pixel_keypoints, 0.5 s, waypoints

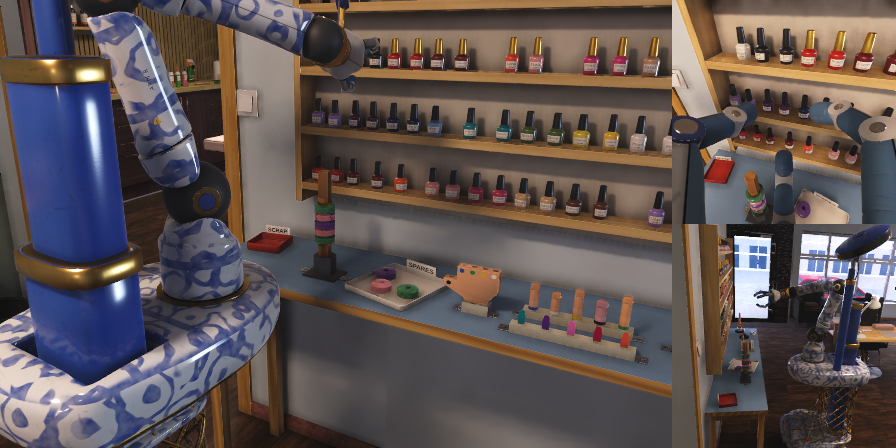R 34 -330 1179, 23 -14 96, 82 56 -12, 53, tips 0 -34 147, 30 17 147, -30 17 147. Base. Camera 563, 0 -95 -31

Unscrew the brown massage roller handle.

R496271567487298562505331558t500500500i500500500m500500500 B500500500
